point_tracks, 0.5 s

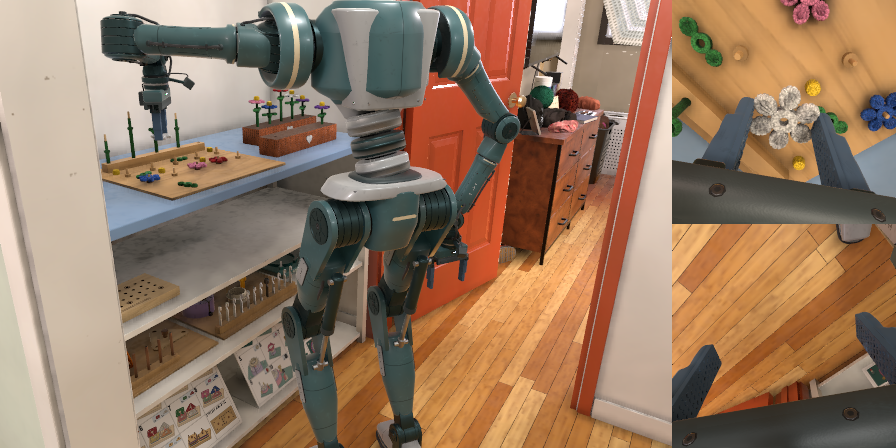R 344 177 1742, -1 93 36, -89 15 -42, 110. L -476 -245 1513, -1 93 36, 7 36 -93, 47. Base. Camera 1283, 1 -93 -36
0: (448.3, 244.2, 1.699)
1: (461.5, 275.4, 1.770)
2: (428.0, 283.6, 1.715)
10: (155.5, 87.7, 1.470)
11: (157.2, 135.3, 1.482)
12: (162.8, 130.3, 1.544)
base: (0.000, 0.000, 0.000)

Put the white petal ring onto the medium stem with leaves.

0: (448.2, 244.3, 1.699)
1: (461.5, 275.4, 1.770)
2: (427.9, 283.6, 1.715)
10: (140.7, 61.3, 1.522)
11: (144.4, 107.1, 1.540)
12: (146.3, 103.9, 1.591)
